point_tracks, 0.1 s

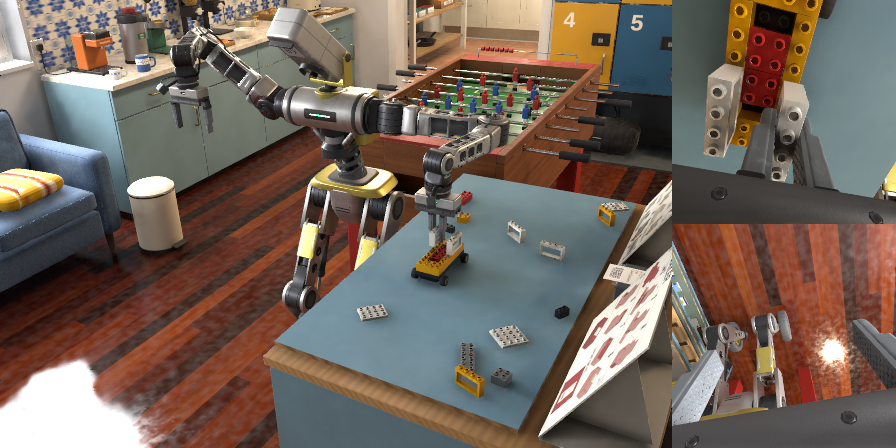R -421 -291 1966, 5 89 45, -85 -20 49, 110. L 268 30 1751, 5 89 45, -84 -20 51, 15. Base. Camera 1743, -5 -89 -45
0: (187.0, 85.4, 1.912)
1: (209.7, 128.0, 1.934)
2: (177.3, 122.5, 1.998)
10: (437.0, 192.9, 1.697)
11: (430.3, 232.9, 1.760)
12: (442.4, 235.7, 1.742)
base: (0.000, 0.000, 0.000)

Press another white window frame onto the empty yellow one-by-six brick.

10: (437.4, 194.7, 1.699)
11: (433.2, 235.1, 1.758)
12: (440.2, 236.7, 1.748)
